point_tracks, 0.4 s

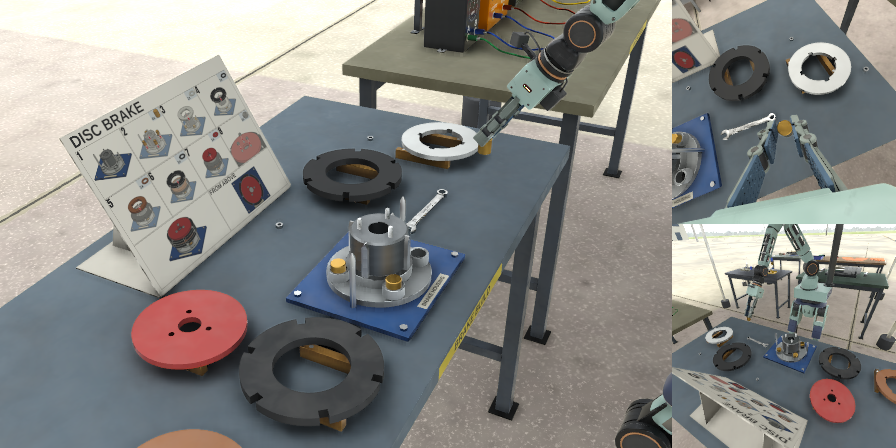R 292 -176 1410, -43 51 75, 62 -43 65, 24. Base. Camera 758, -3 -84 -53
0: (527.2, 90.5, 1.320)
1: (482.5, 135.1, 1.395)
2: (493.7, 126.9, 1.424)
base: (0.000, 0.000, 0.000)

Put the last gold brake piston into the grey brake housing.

0: (514.0, 107.7, 1.260)
1: (467.6, 157.3, 1.322)
2: (472.3, 149.0, 1.350)
